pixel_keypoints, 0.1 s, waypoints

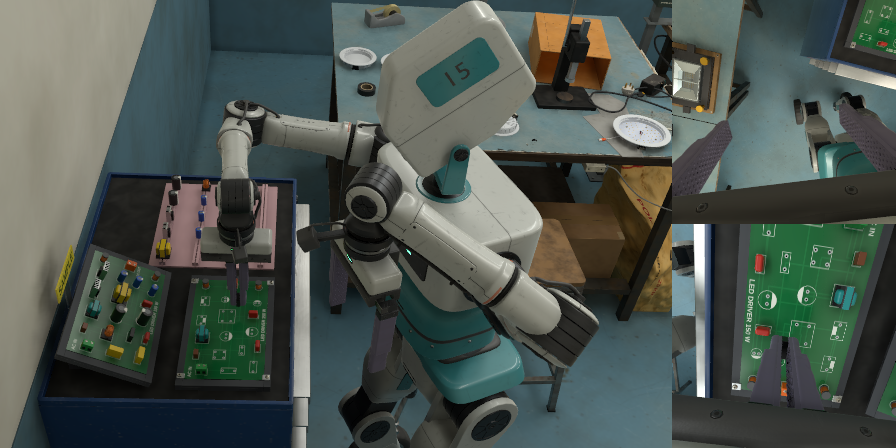R -193 145 1567, -6 75 66, -100 -3 -6, 7. L 30 156 1177, -7 76 65, -40 -62 68, 128. Base. Camera 1202, 7 -76 -65

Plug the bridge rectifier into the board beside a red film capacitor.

R403588466409654467398653467 L527568500500605500541710500 B500500500
